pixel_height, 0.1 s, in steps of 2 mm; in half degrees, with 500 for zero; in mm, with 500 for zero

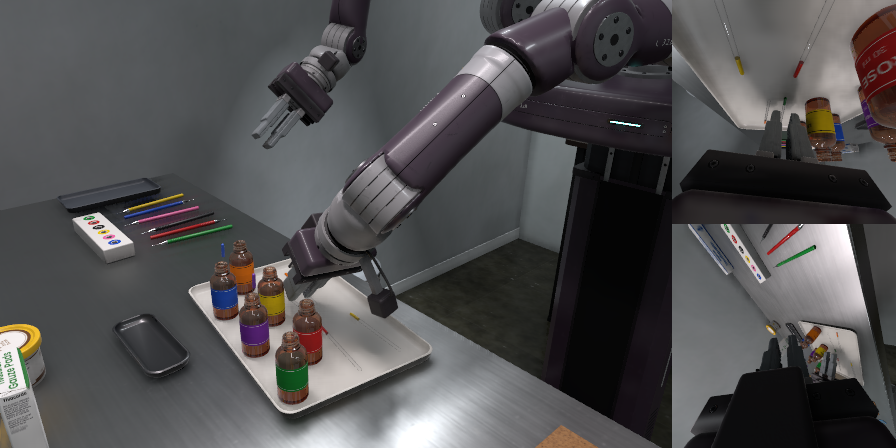R -116 226 880, -58 59 -56, 67 73 7, 14. L -51 365 635, -43 76 49, -83 -12 -55, 13. Camera 1252, 0 40 92, 100 1 0

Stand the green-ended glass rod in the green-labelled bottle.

L297289441506495495500
